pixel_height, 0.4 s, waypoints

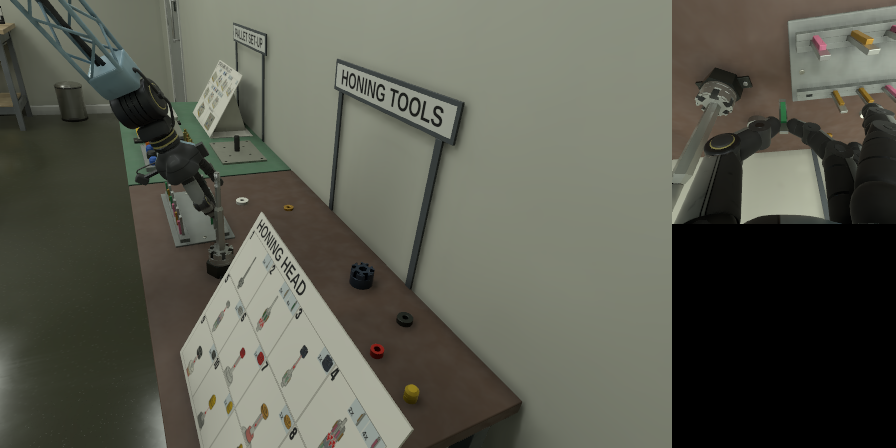R -265 466 891, 41 89 19, -31 -6 95, 6, tips 0 -16 175, 30 107 170, 0 13 177, -30 105 171. Camera 580, 4 48 88, 100 -9 0

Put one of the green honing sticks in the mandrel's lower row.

R203214137500532502494t500509496i500492504m500484493r500492505
